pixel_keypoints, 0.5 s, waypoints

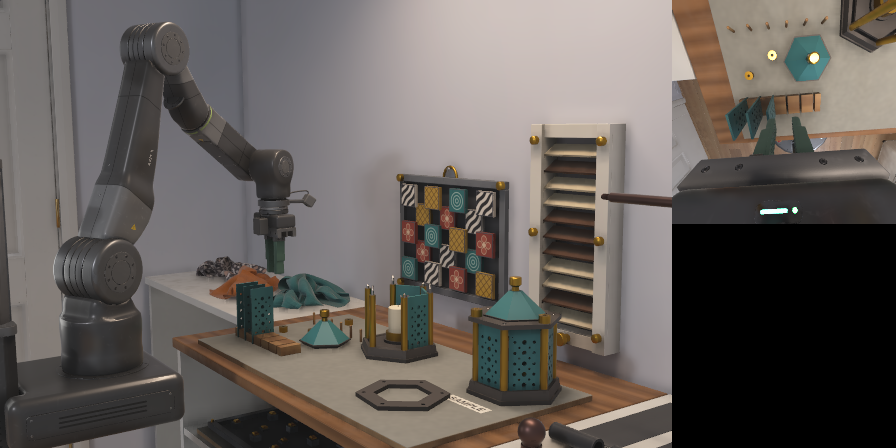R -134 96 1839, 2 99 12, 55 9 -83, 22. Base. Camera 1325, -1 -99 -12

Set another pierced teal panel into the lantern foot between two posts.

R424495509420572509430577509 B500500500
